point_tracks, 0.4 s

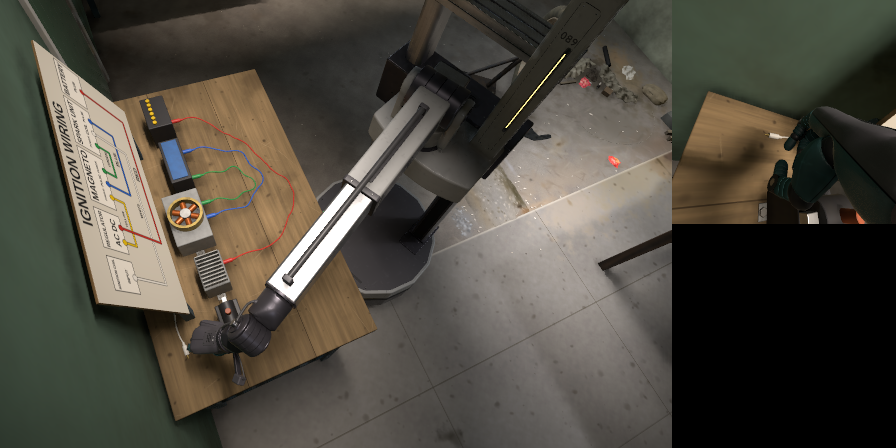R -305 310 1037, -7 38 92, -99 -9 -4, 2, tips 18 32 104, 18 64 105, 6 36 87, -9 32 78, -18 32 70. Base. Camera 2019, 14 -40 -91
0: (201.6, 342.2, 0.926)
1: (216.7, 348.4, 1.037)
2: (207.7, 347.7, 1.036)
3: (0.018, 0.032, 0.104)
4: (0.018, 0.064, 0.105)
5: (0.006, 0.036, 0.087)
6: (-0.009, 0.032, 0.078)
7: (-0.018, 0.032, 0.070)
base: (0.000, 0.000, 0.000)

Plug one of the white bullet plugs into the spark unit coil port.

0: (181.1, 340.8, 0.974)
1: (198.0, 347.6, 1.084)
2: (189.2, 348.5, 1.082)
5: (0.006, 0.036, 0.086)
6: (-0.009, 0.031, 0.078)
7: (-0.018, 0.032, 0.071)
